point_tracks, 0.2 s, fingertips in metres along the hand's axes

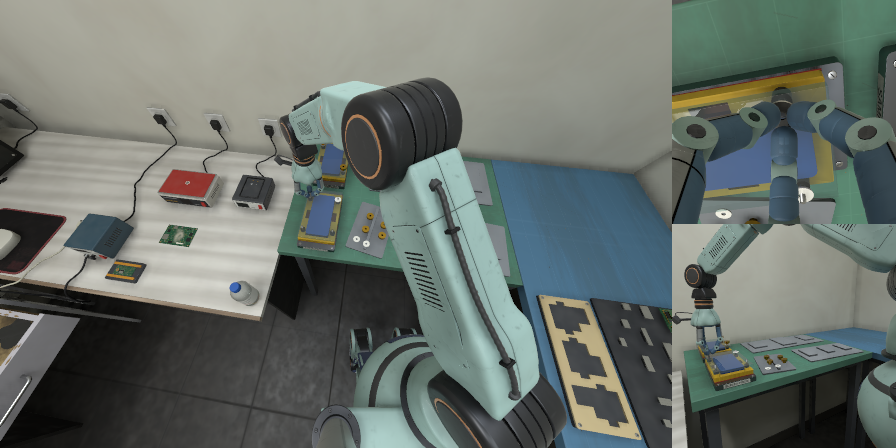R -88 -108 757, 0 49 87, 76 -57 32, 6, tips 0 -11 147, 10 5 147, -9 6 147. Base. Camera 1503, 0 -49 -87
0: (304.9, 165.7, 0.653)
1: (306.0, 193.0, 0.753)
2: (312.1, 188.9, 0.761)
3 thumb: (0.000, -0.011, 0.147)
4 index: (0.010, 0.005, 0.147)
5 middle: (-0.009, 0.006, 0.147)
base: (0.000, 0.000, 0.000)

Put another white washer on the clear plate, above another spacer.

0: (305.0, 166.5, 0.655)
1: (306.8, 193.0, 0.757)
2: (311.5, 190.0, 0.763)
3 thumb: (0.000, -0.007, 0.145)
4 index: (0.005, 0.002, 0.145)
5 middle: (-0.004, 0.002, 0.145)
